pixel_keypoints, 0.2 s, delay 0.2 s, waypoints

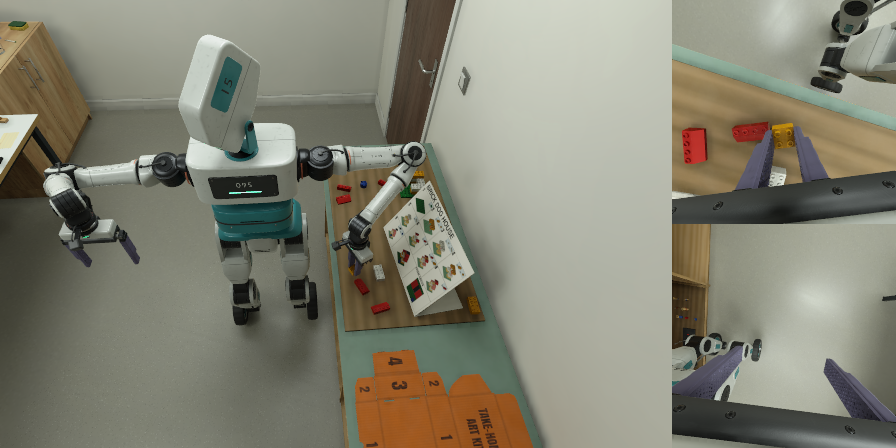R -671 109 1170, -3 62 78, -99 6 -8, 128. L 70 170 1491, -3 62 79, -52 -68 51, 30. Base. Camera 1336, 3 -62 -78

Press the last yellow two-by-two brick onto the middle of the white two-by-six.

R259516500302550500251555500 L520538500516561495519567505 B499500555
